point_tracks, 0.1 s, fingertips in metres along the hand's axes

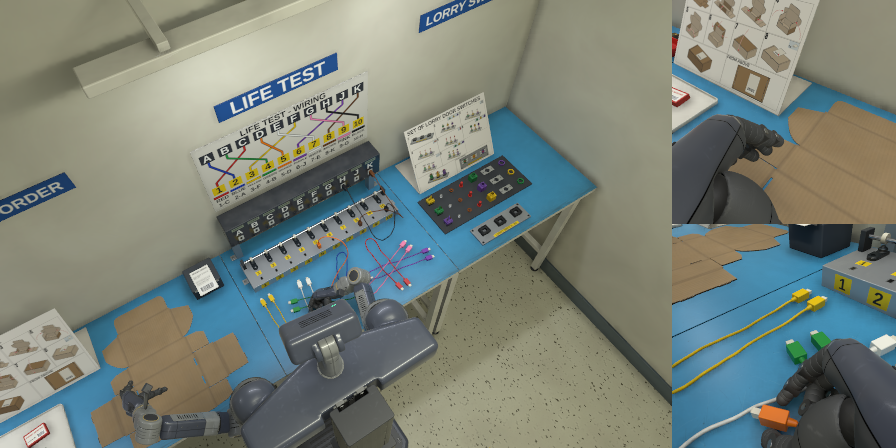R -72 349 1971, -23 91 34, -91 -33 26, 12, tips 15 28 124, 15 67 125, 6 43 74, -10 41 66, -22 39 59. L -618 534 1684, 13 -12 98, 99 10 -12, 96, tips 15 12 123, 21 -106 124, 4 -106 125, -13 -107 122, -28 -104 102. Base. Camera 1855, -5 -54 -84
0: (323.2, 287.0, 1.931)
1: (319.9, 315.9, 1.967)
2: (312.4, 312.7, 1.975)
3 thumb: (0.015, 0.028, 0.124)
4 index: (0.015, 0.067, 0.125)
5 middle: (0.006, 0.043, 0.074)
6 ring: (-0.010, 0.041, 0.066)
7 little: (-0.022, 0.039, 0.059)
10: (126.5, 403.3, 1.566)
11: (162.7, 388.7, 1.678)
12: (129.2, 383.9, 1.691)
13 thumb: (0.015, 0.012, 0.123)
14 index: (0.021, -0.106, 0.124)
15 middle: (0.004, -0.106, 0.125)
16 ring: (-0.013, -0.107, 0.122)
17 little: (-0.028, -0.104, 0.102)
base: (0.000, 0.000, 0.000)

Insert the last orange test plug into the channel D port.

0: (323.2, 287.0, 1.931)
1: (319.2, 315.6, 1.968)
2: (313.1, 313.1, 1.975)
3 thumb: (0.015, 0.031, 0.124)
4 index: (0.015, 0.062, 0.125)
6 ring: (-0.010, 0.040, 0.065)
7 little: (-0.021, 0.039, 0.060)
10: (126.5, 403.3, 1.566)
11: (162.7, 388.6, 1.678)
12: (129.3, 383.9, 1.691)
